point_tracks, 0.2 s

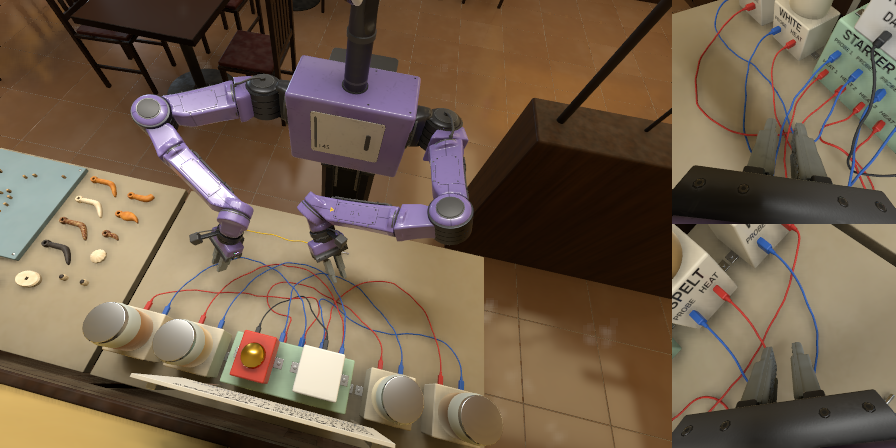R -348 118 925, -42 68 60, -62 -70 35, 21. L 5 147 887, 29 89 34, -88 39 -27, 21. Base. Camera 993, 5 -47 -88
0: (227.3, 236.4, 0.853)
1: (222.1, 267.7, 0.918)
2: (215.4, 257.5, 0.932)
10: (324.0, 237.4, 0.846)
11: (330.4, 277.3, 0.881)
12: (342.9, 271.1, 0.892)
base: (0.000, 0.000, 0.000)

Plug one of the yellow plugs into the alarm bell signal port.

0: (229.1, 226.1, 0.865)
1: (224.1, 254.3, 0.940)
2: (220.3, 243.1, 0.957)
10: (316.5, 227.3, 0.880)
11: (329.3, 263.9, 0.920)
12: (339.6, 255.7, 0.934)
